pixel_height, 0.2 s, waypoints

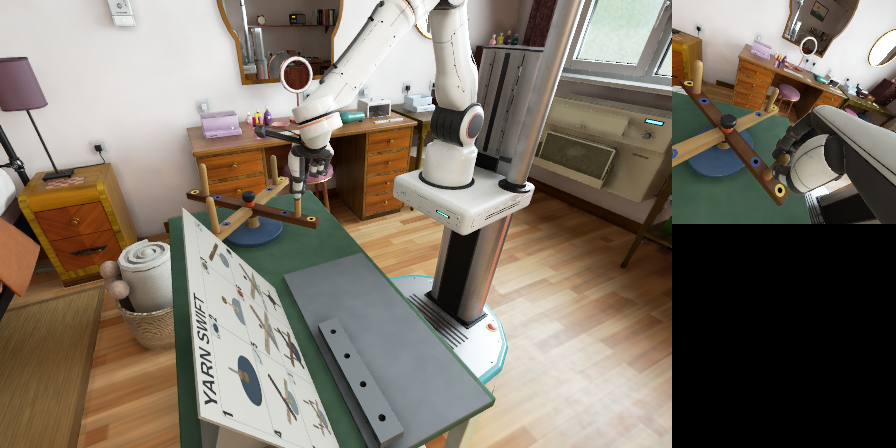R -108 403 828, -18 98 8, -2 -9 100, 8, tips 21 51 176, 35 79 178, 9 82 177, -14 61 80, -31 59 72. Base. Camera 577, 0 53 85, 100 0 0

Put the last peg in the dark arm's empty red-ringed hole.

R296188180499500496501t500499500i500501500m500501500r500500500l501501501 B500500500
